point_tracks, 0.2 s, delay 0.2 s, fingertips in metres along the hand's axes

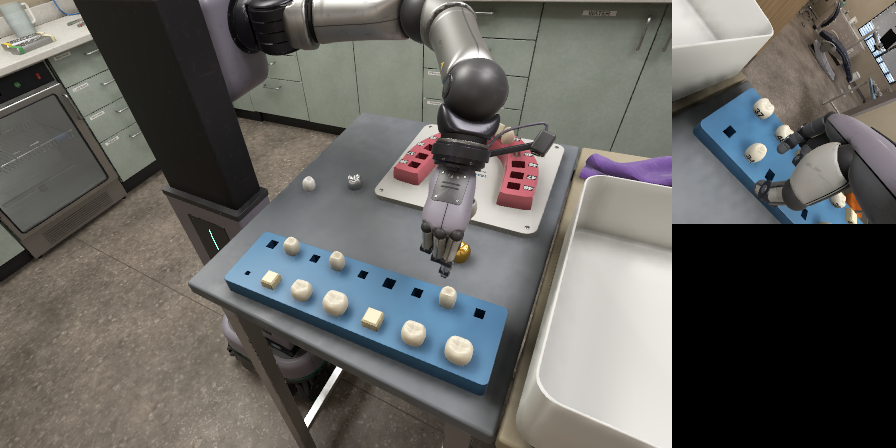R 147 42 501, 13 72 68, -46 65 -60, 22, tips 12 15 105, 13 63 105, 5 37 62, -8 34 55. Base. Camera 477, -13 -73 -67
0: (457.5, 180.7, 0.420)
1: (454.3, 244.3, 0.514)
2: (444.8, 267.4, 0.488)
3 thumb: (0.012, 0.015, 0.105)
4 index: (0.013, 0.063, 0.105)
5 middle: (0.005, 0.037, 0.062)
6 ring: (-0.008, 0.034, 0.055)
base: (0.000, 0.000, 0.000)

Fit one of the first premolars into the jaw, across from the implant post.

0: (453.2, 227.3, 0.432)
1: (451.5, 282.1, 0.525)
2: (441.7, 306.1, 0.499)
3 thumb: (0.013, 0.015, 0.105)
4 index: (0.013, 0.063, 0.106)
